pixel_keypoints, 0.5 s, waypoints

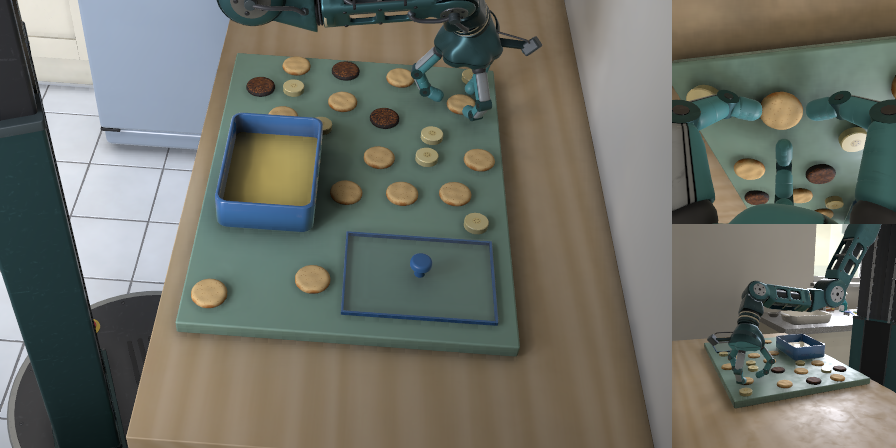R 189 -187 1441, -4 69 72, -63 54 -56, 47, tips 0 -32 137, 28 16 136, -27 16 137. Base. Camera 1829, 4 -70 -72

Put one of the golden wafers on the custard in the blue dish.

R634228505635309505611339505t500500500i500500500m500500500 B500500500
